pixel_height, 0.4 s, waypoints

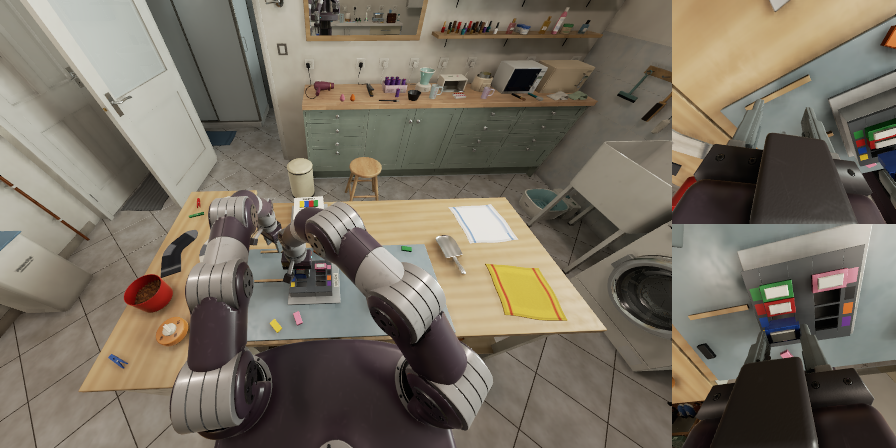R -130 742 394, -1 100 0, 100 1 4, 44. L -257 779 545, -1 100 -1, 80 0 -60, 56. Base. Camera 858, 0 76 65, 100 0 0

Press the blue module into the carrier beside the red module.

R300275097500500500489 L274244079 B500500500
